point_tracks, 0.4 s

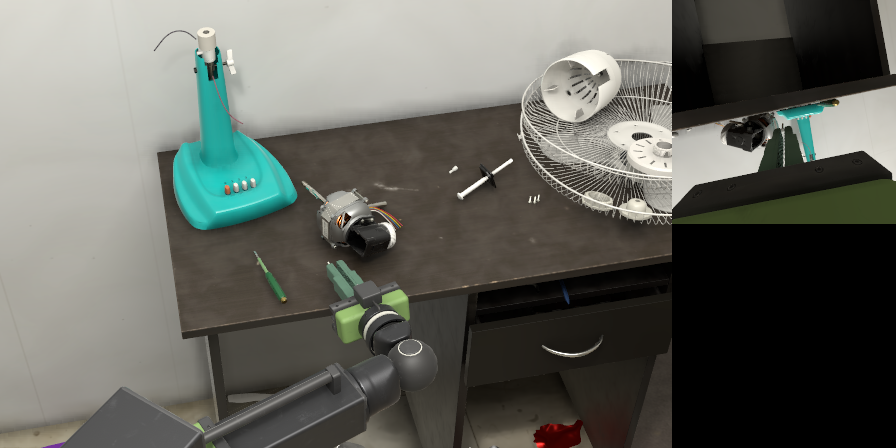R 3 76 1777, -41 -48 78, -91 31 -28, 6. Camera 1314, -1 -73 -68
0: (369.3, 312.1, 1.684)
1: (344.2, 268.2, 1.781)
2: (329.5, 273.5, 1.774)

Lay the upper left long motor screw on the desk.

0: (357.0, 317.9, 1.696)
1: (333.2, 280.6, 1.798)
2: (321.7, 284.2, 1.793)
